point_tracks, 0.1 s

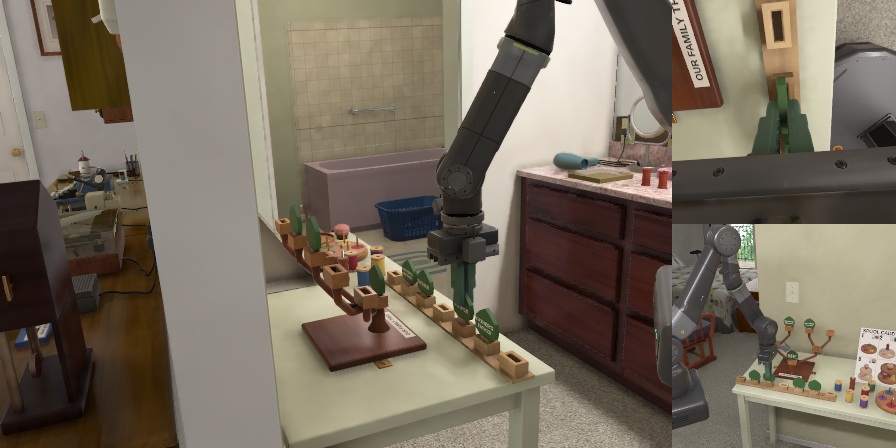R 220 126 927, 7 96 26, 94 -15 30, 7. Base. Camera 448, -7 -96 -26
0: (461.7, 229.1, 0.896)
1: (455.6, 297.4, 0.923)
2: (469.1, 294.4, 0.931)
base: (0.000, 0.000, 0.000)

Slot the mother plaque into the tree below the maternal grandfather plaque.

0: (456.9, 213.9, 0.893)
1: (452.2, 282.5, 0.922)
2: (462.7, 280.7, 0.926)
